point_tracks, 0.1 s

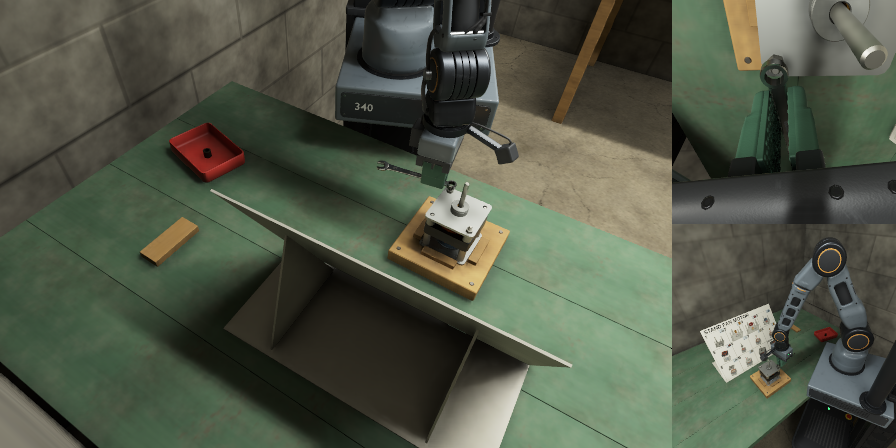R 165 -81 804, -1 67 74, -41 67 -62, 10. Base. Camera 1465, 1 -67 -74
0: (447.0, 113.8, 0.716)
1: (436.3, 169.0, 0.814)
2: (431.3, 180.0, 0.795)
base: (0.000, 0.000, 0.000)

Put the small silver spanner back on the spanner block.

0: (442.7, 96.1, 0.695)
1: (431.4, 156.8, 0.790)
2: (428.1, 164.1, 0.777)
